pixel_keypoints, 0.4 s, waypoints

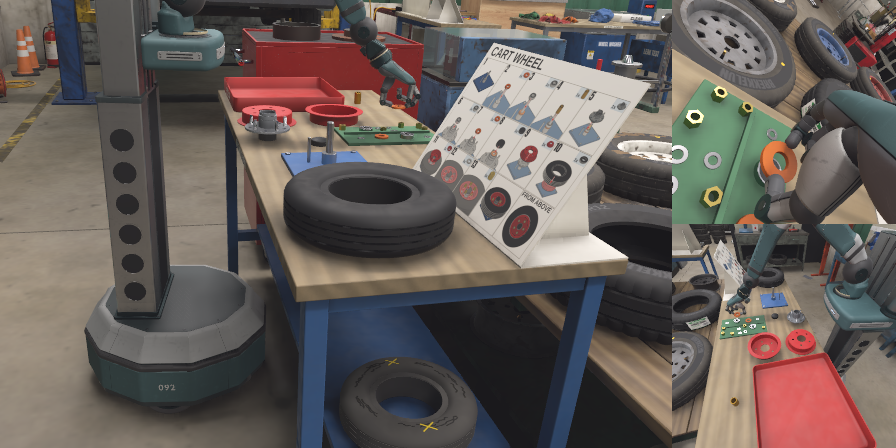R 177 -325 1767, -5 92 39, 100 6 -1, 21, tips 17 22 107, 17 70 107, 6 45 64. Base. Camera 1261, 5 -92 -39

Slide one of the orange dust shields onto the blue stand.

R542247419534317423543318420t500503499i501496499m500500500 B500500500
